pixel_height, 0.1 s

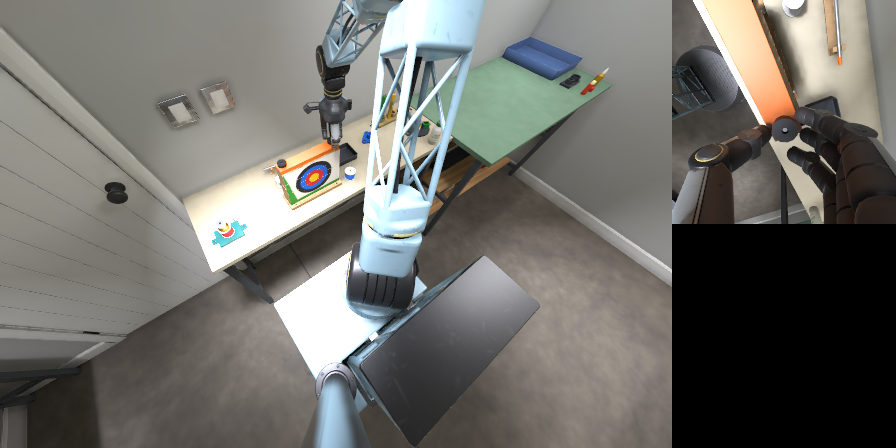R -11 607 740, -1 100 3, -15 -3 99, 37, tips 0 -29 175, 30 22 176, 0 32 178, -30 16 175. Base. Camera 865, 0 87 49, 100 0 0

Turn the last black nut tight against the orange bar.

R332137258500463500511t500491500i500511501m500503500r500515503 B500500500
